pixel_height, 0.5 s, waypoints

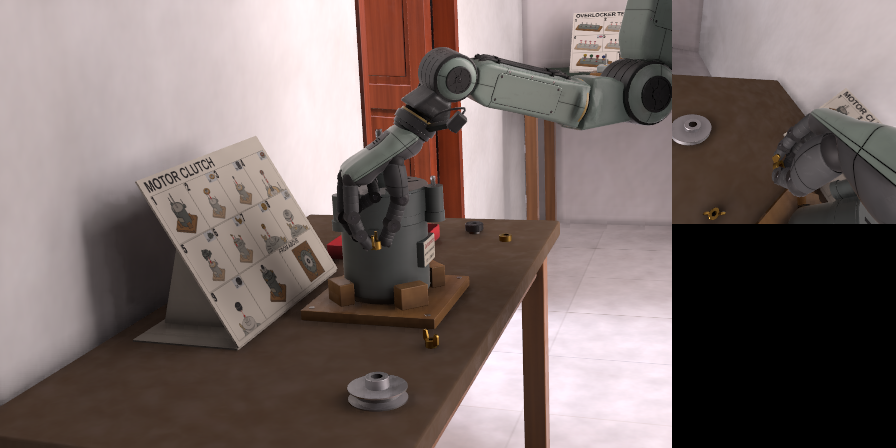R 34 370 1399, 0 100 -1, -99 0 -12, 8, tips 20 42 148, 31 71 150, 8 67 150, -14 52 68. Camera 539, -2 24 97, 100 7 0

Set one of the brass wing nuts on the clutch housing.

R347176243501500500492t501511496i499494498m500494497r500500500
